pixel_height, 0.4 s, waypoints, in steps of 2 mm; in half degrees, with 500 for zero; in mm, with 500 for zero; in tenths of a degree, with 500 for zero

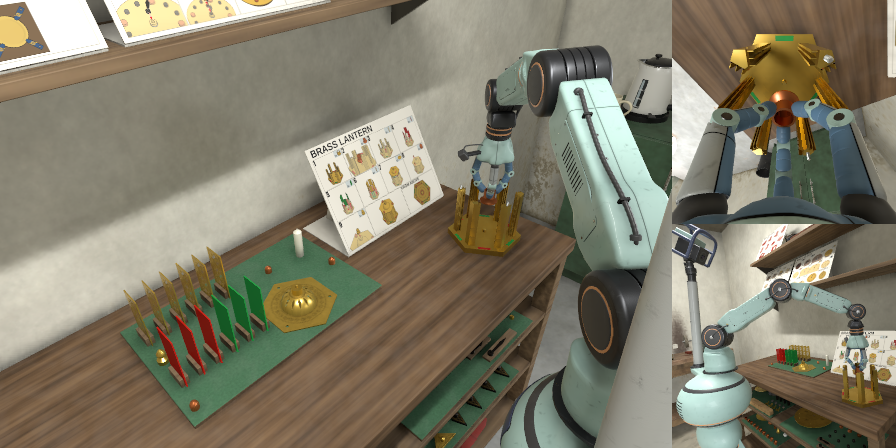R 371 637 1043, 1 100 -2, 24 1 97, 22, tips 0 -18 146, 16 9 146, -18 10 146. Base. Camera 1587, -3 57 82, 100 5 0

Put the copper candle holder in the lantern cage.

R486208446500500500486t500516492i481489489m519487488 B499500500
